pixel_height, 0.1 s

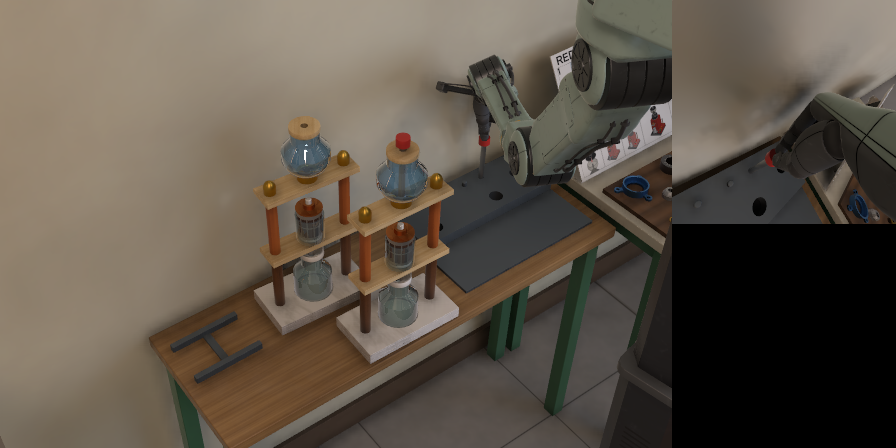R 304 1338 1733, 0 100 1, 38 -1 93, 0, tips 20 46 149, 22 64 151, 8 53 89, -13 49 79. Base. Camera 1509, -2 68 73, 100 2 0

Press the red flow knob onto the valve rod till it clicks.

R485134159501501499501t500503500i500499500m500501499r500500499
